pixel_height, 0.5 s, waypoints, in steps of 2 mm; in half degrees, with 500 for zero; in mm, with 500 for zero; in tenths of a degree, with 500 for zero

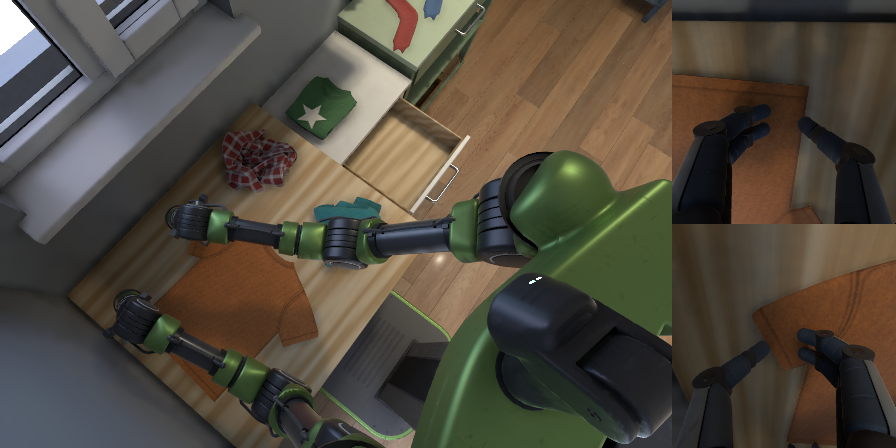R -350 1118 301, 0 100 0, 88 0 -48, 30, tips 0 -24 145, 12 23 146, -12 23 146. L -454 1118 77, -7 99 -10, -74 2 67, 30, tips 0 24 145, 12 -23 147, -12 -23 147. Base. Camera 1918, 3 96 28, 100 -3 0

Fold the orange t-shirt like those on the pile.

R200235389500500500501t500500500i500500500m500500500 L152316389500500500501t500500500i500500500m500500500 B500500500
